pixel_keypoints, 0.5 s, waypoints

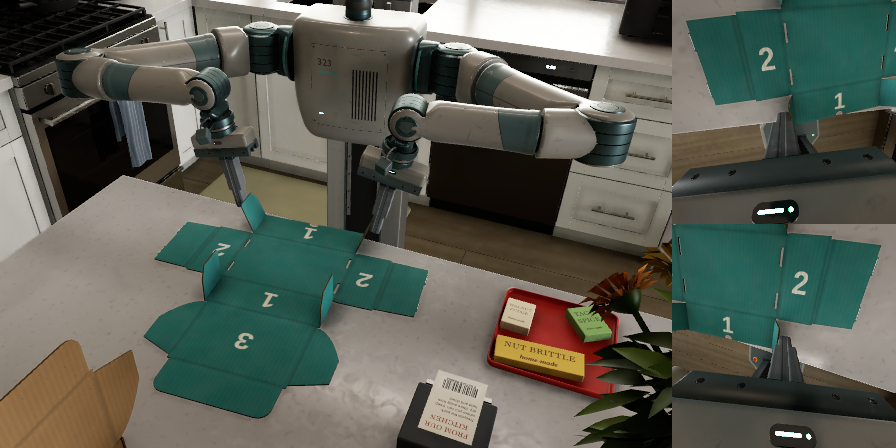R -208 -53 1358, 18 83 52, -94 -2 35, 0. L 84 3 1283, -19 76 62, -93 -34 13, 0. Base. Camera 808, 1 -82 -58

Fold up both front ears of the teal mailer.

R419409497437482497429482497 L523437522504500521515506520 B500500500
